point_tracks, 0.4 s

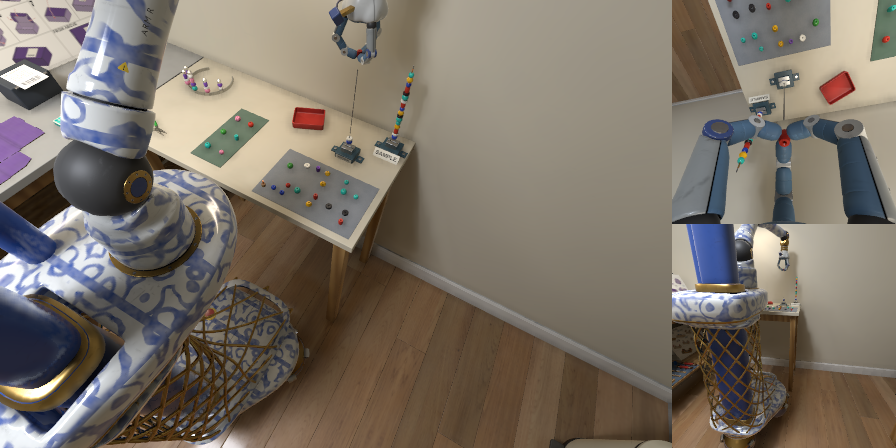R 52 -371 720, -5 54 84, -34 -80 50, 8, tips 0 -12 132, 11 6 132, -11 6 132. Base. Camera 1479, 6 -54 -84
0: (365.1, -2.8, 0.619)
1: (360.4, 61.2, 0.713)
2: (355.7, 54.4, 0.727)
3: (0.000, -0.012, 0.132)
4: (0.011, 0.006, 0.132)
5: (-0.011, 0.006, 0.132)
base: (0.000, 0.000, 0.000)

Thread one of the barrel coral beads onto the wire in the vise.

0: (363.4, 12.6, 0.641)
1: (358.4, 71.7, 0.736)
2: (355.1, 66.8, 0.746)
3: (0.000, -0.007, 0.129)
4: (0.004, 0.002, 0.127)
5: (-0.004, 0.002, 0.127)
